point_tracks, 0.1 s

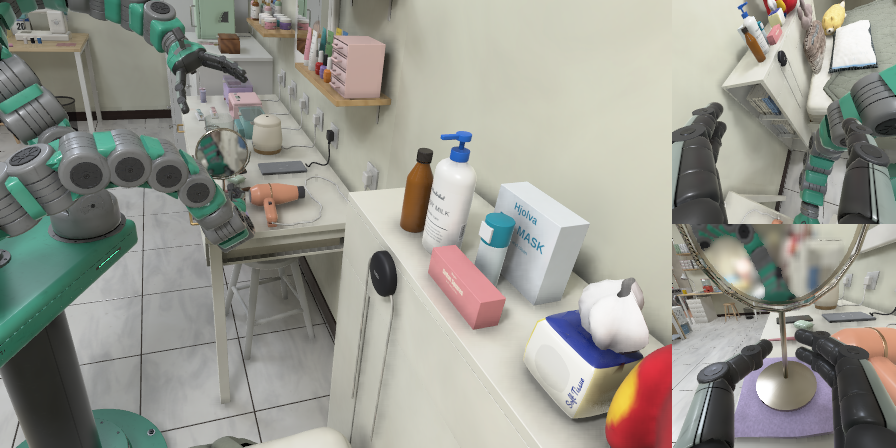R -343 -95 1511, -31 -46 83, 95 -9 30, 24, tips 0 -21 146, 12 20 147, -12 20 147. L -274 -297 1081, 61 74 -30, -79 56 -23, 126, tips 0 75 145, 12 -74 147, -12 -74 147. Camera 894, 7 -86 -50
0: (229.5, 209.4, 1.411)
1: (217.4, 193.1, 1.504)
2: (231.9, 192.0, 1.517)
3: (0.000, -0.021, 0.146)
4: (0.012, 0.020, 0.147)
5: (-0.012, 0.020, 0.147)
10: (184.4, 55.4, 1.116)
11: (183.8, 106.3, 1.064)
12: (239.7, 73.5, 1.098)
13: (0.000, 0.075, 0.145)
14: (0.012, -0.074, 0.147)
15: (-0.012, -0.074, 0.147)

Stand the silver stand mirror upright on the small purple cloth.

0: (231.6, 214.5, 1.372)
1: (213.5, 197.9, 1.460)
2: (238.9, 195.9, 1.483)
3: (0.000, -0.038, 0.146)
4: (0.012, 0.038, 0.147)
5: (-0.012, 0.037, 0.147)
10: (184.4, 55.4, 1.116)
11: (183.8, 106.4, 1.064)
12: (239.7, 73.6, 1.097)
